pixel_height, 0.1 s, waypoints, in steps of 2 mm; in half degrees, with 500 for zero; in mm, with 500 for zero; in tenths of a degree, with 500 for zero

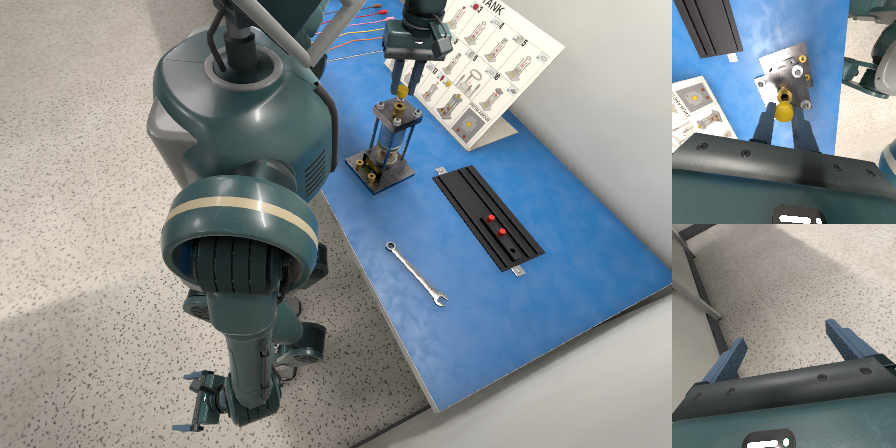R -315 1090 123, -82 57 0, 1 0 100, 110. L 174 440 622, 0 100 0, -100 0 -4, 24. Base. Camera 1568, 7 84 55, 100 -9 0

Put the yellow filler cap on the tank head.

R183401239500500500500 L401093559500500500495 B500500500
